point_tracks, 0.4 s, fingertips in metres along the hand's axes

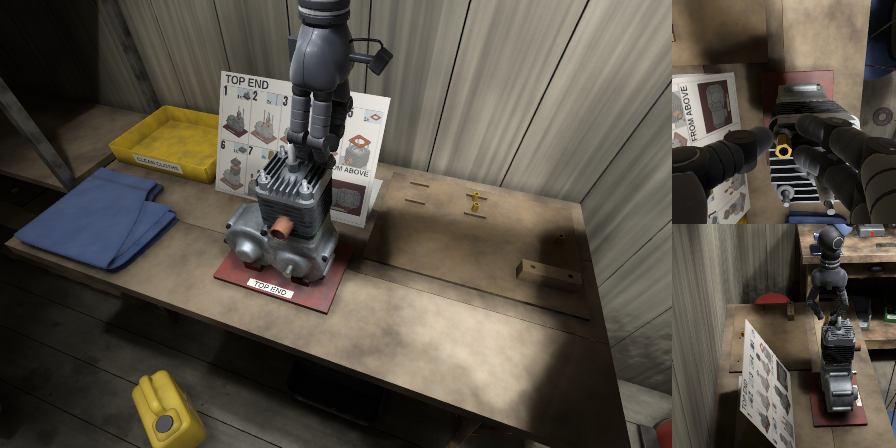R -15 -121 521, -1 68 74, -43 66 -62, 18, tips 0 -21 177, 15 20 178, -15 20 178. Base. Camera 606, 0 -68 -74
0: (324.1, 68.0, 0.433)
1: (330.5, 139.9, 0.532)
2: (319.7, 152.6, 0.509)
3 thumb: (0.000, -0.021, 0.177)
4 index: (0.015, 0.020, 0.178)
5 middle: (-0.015, 0.020, 0.178)
base: (0.000, 0.000, 0.000)

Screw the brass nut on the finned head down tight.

0: (324.1, 67.1, 0.434)
1: (327.7, 138.5, 0.535)
2: (323.8, 152.3, 0.509)
